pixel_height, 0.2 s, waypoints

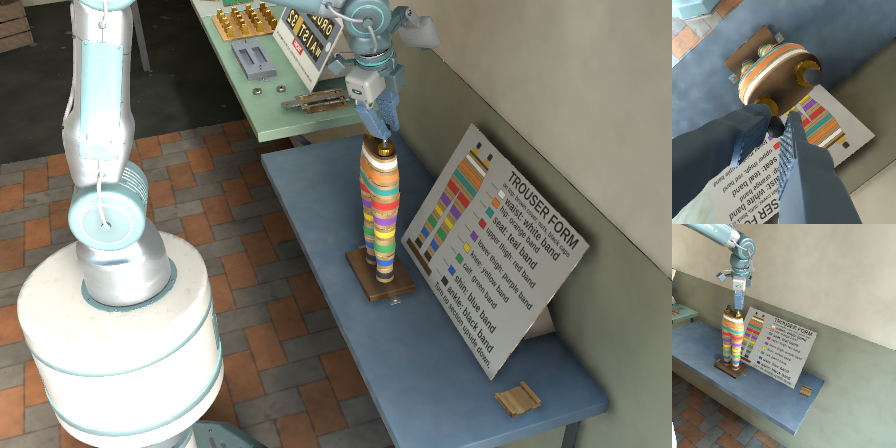R 68 678 1178, 16 96 21, 58 -27 77, 14. Base. Camera 1041, -2 60 80, 100 4 0

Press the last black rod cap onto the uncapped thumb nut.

R387124362500500500496
